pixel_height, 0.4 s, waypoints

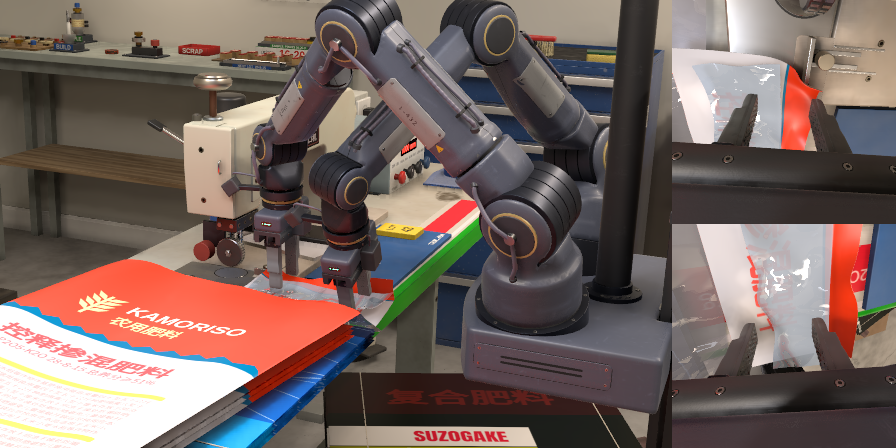R 44 560 1531, 14 93 34, 37 -37 85, 53. L -73 555 1635, 3 100 8, 39 -9 92, 50. Base. Camera 586, 1 28 96, 100 -2 0

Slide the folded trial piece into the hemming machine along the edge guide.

R356301024501500499501 L282270038528500488507 B500500500
